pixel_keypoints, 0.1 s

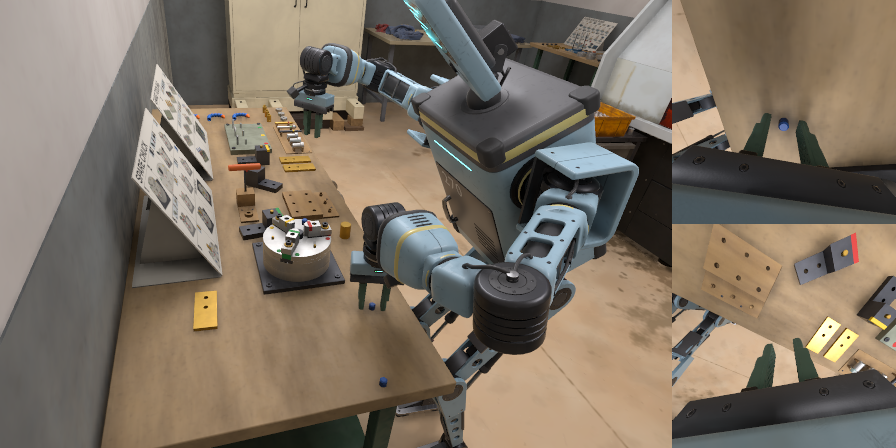R -72 -280 1342, -8 84 54, -85 -34 40, 26. L 79 172 956, -7 85 53, -100 -7 -2, 36. Base. Camera 661, 8 -85 -53

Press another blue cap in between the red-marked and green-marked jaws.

L542550500530616500540617500
